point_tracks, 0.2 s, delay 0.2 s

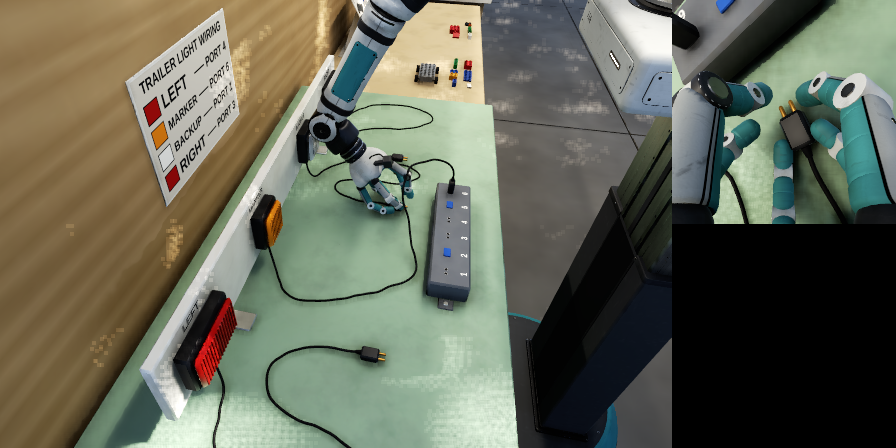R 151 -60 1068, 68 65 33, -68 39 62, 44, tips 0 -28 147, 27 -9 147, 19 25 147, -19 25 147, -28 -9 147. Base. Camera 705, 0 -74 -67
0: (364.9, 162.8, 1.028)
1: (408.4, 191.9, 1.048)
2: (387.8, 203.5, 1.088)
3: (0.000, -0.028, 0.147)
4: (0.027, -0.009, 0.147)
5: (0.019, 0.025, 0.147)
6: (-0.019, 0.025, 0.147)
7: (-0.028, -0.009, 0.147)
base: (0.000, 0.000, 0.000)

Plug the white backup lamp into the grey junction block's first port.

0: (364.9, 163.7, 1.030)
1: (401.9, 196.3, 1.062)
2: (393.7, 200.9, 1.078)
3: (0.000, -0.016, 0.140)
4: (0.007, -0.003, 0.136)
5: (0.005, 0.007, 0.136)
6: (-0.006, 0.007, 0.136)
7: (-0.007, -0.002, 0.136)
